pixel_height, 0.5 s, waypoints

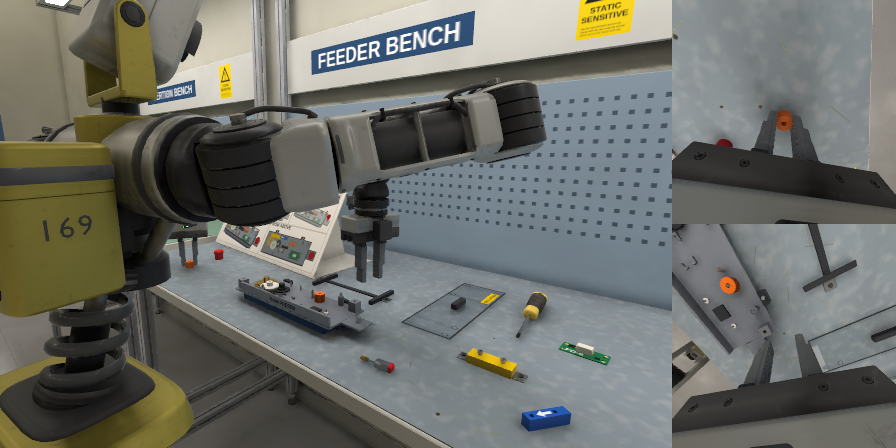R 67 244 710, 0 100 0, 82 0 57, 31. L -428 320 1045, 0 100 0, -95 0 -31, 20. Base. Camera 343, 0 20 98, 100 0 0

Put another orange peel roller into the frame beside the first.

R446282098500492500500 L199237100500500500480 B500500500
